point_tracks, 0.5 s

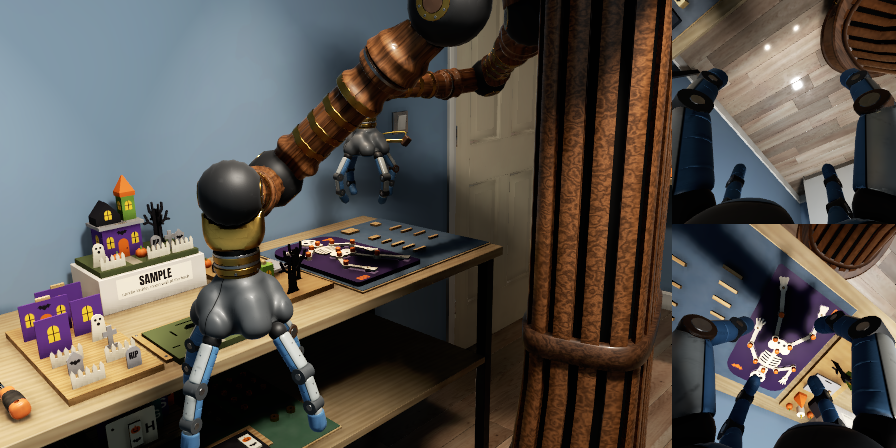R 86 -84 1659, 4 96 26, -86 16 -48, 119, tips 0 -69 179, 69 0 179, 0 69 179, -69 0 179. L -117 234 818, 5 97 26, 53 -24 81, 195, tips 0 110 179, 110 0 179, 0 -110 179, -110 0 179. Base. Camera 559, -4 -97 -26
0: (365.1, 148.7, 1.628)
1: (387.1, 188.8, 1.692)
2: (344.6, 195.9, 1.626)
3: (0.000, -0.069, 0.179)
4: (0.069, 0.000, 0.179)
5: (0.000, 0.069, 0.179)
6: (-0.069, 0.000, 0.179)
10: (241.0, 313.7, 0.787)
11: (295.2, 361.9, 0.905)
12: (190.8, 438.1, 0.730)
13: (0.000, 0.110, 0.179)
14: (0.110, 0.000, 0.179)
15: (0.000, -0.110, 0.179)
16: (-0.110, 0.000, 0.179)
base: (0.000, 0.000, 0.000)

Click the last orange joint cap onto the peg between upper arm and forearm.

done
